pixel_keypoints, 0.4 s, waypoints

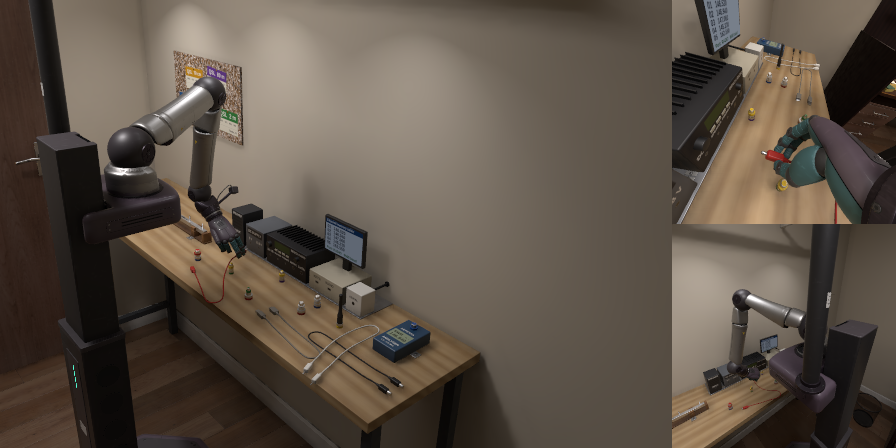R -325 94 1985, 27 78 56, 49 39 -78, 7, tips 15 37 124, 24 59 126, 6 59 125, -10 42 56, -22 42 51. Base. Camera 969, 4 -92 -40

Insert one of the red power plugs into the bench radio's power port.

R412498523414542518416546522t503521492i498488496m499491496r500500500l501499501
